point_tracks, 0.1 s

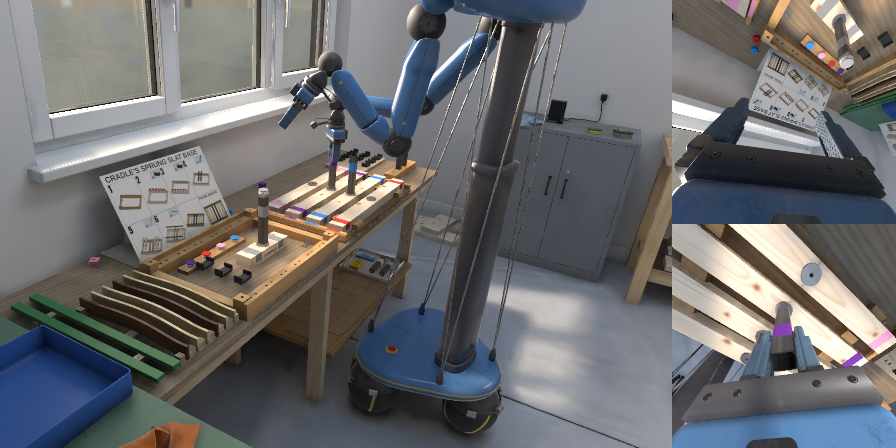R -9 -267 2074, -7 91 42, -33 -41 85, 30. L -159 -331 1641, -63 69 34, -5 41 -91, 94. Base. Camera 790, 7 -91 -41
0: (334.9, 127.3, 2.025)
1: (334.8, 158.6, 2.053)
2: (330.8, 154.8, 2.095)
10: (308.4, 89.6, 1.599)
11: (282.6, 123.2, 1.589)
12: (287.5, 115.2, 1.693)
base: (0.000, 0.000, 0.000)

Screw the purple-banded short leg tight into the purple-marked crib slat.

0: (334.7, 127.3, 2.025)
1: (333.1, 159.1, 2.046)
2: (332.2, 154.3, 2.103)
10: (308.3, 89.6, 1.599)
11: (282.6, 123.2, 1.589)
12: (287.5, 115.2, 1.693)
